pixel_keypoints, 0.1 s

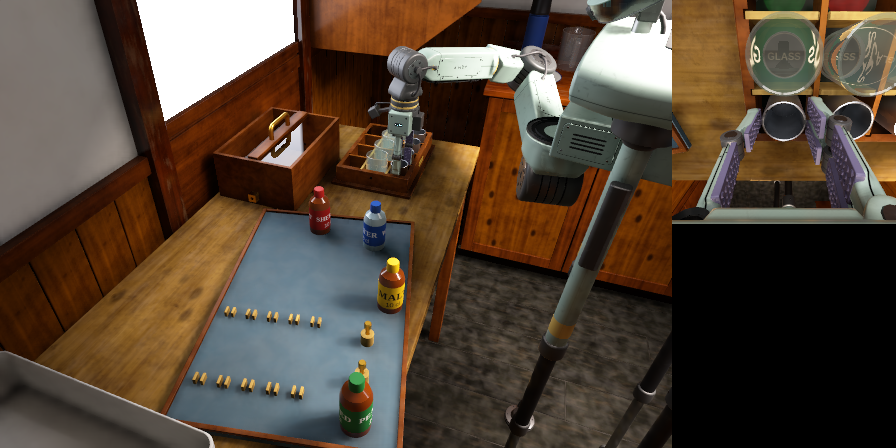R 161 -155 1203, 1 80 59, 37 -56 75, 48. Base. Camera 665, -1 -80 -59

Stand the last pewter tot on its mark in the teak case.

R566341500557417497566397503 B500500500
